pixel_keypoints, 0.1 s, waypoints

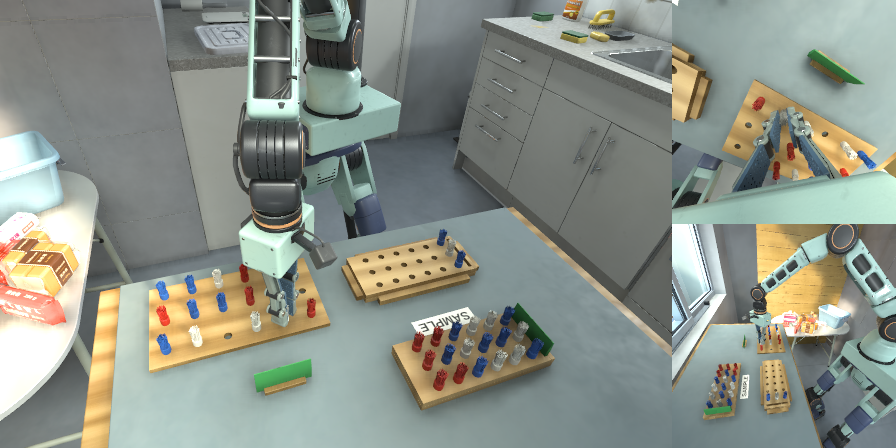R -82 133 642, -4 78 63, -43 55 -71, 13. Base. Camera 563, 4 -78 -63

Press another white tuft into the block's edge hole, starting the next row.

R444525477451606473444619487 B500500500
